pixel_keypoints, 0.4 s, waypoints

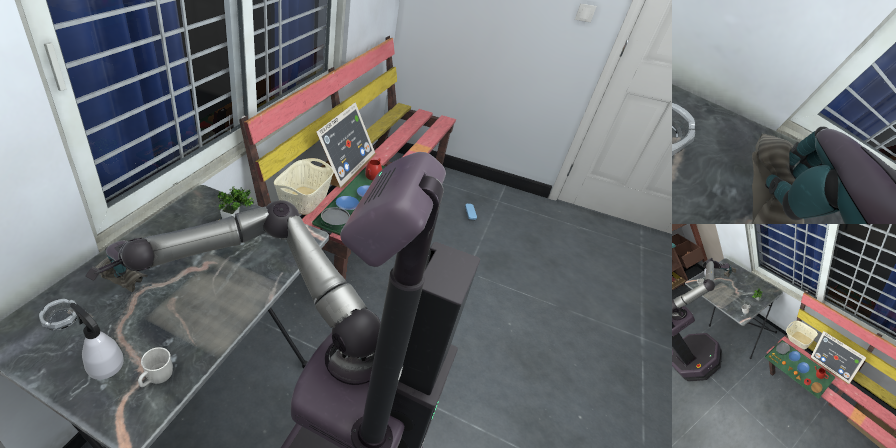R -598 132 1282, -23 63 74, -63 -67 38, 0, tips 26 44 121, 18 61 125, 4 46 125, -12 47 122, -27 49 109. Base. Camera 1771, 7 -78 -62

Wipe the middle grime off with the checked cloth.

R280531500287573500284565500t494525487i502483494m502490494r500500500l500500500 B412500500
